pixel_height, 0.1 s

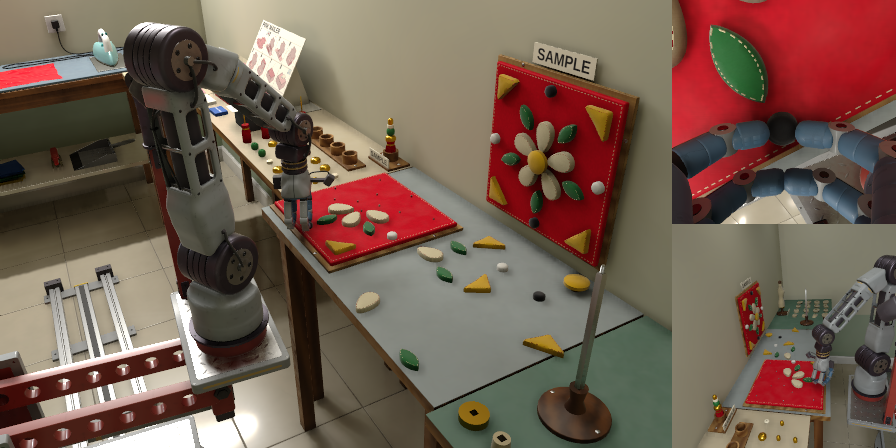R -124 732 1279, 0 100 0, -5 0 -100, 17, tips 19 -17 132, 18 16 132, -18 6 127, -18 -6 127. Base. Camera 756, -3 50 87, 100 5 0

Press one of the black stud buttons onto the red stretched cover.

R299224026500500500485t500508496i500489494m500497498r500503498
